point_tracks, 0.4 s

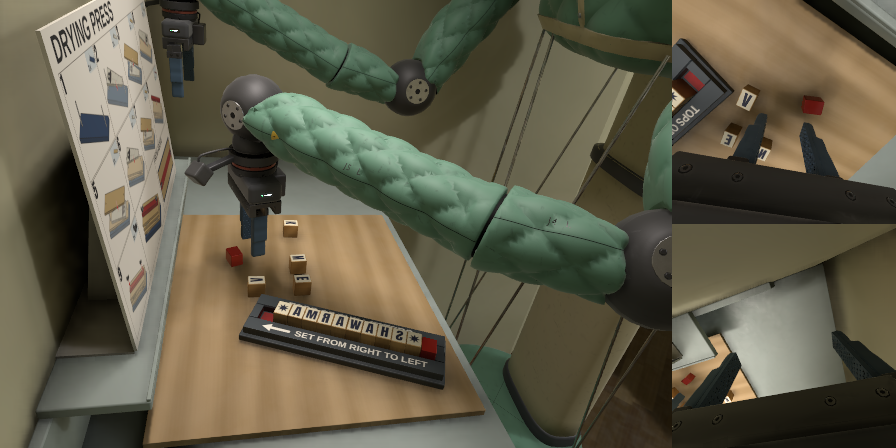R -305 -284 947, -11 85 51, -9 -52 85, 110. L -130 24 738, -10 85 51, -44 -50 75, 41. Camera 487, 11 -85 -51
0: (179.2, 16.8, 0.886)
1: (176.4, 90.4, 0.892)
2: (188.4, 73.0, 1.002)
10: (252.6, 168.1, 0.676)
11: (245.9, 228.6, 0.760)
12: (258.1, 248.9, 0.715)

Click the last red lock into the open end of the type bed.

10: (233.0, 164.1, 0.697)
11: (226.3, 223.6, 0.779)
12: (240.3, 242.5, 0.737)
